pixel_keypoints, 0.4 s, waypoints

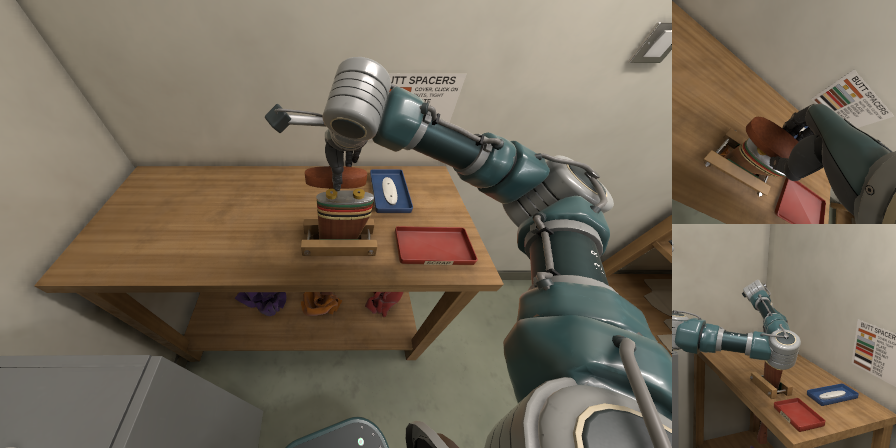R 1 -98 523, 0 66 75, -8 -75 65, 35, tips 16 22 124, 19 72 125, 4 71 125, -12 68 122, -28 87 110. Base. Head -18 48. Camera 1365, 1 -66 -75

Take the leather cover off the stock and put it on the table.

R444345498454438507455420489t497527492i502483496m500492498r500495498l500502499 B500500500 E501500
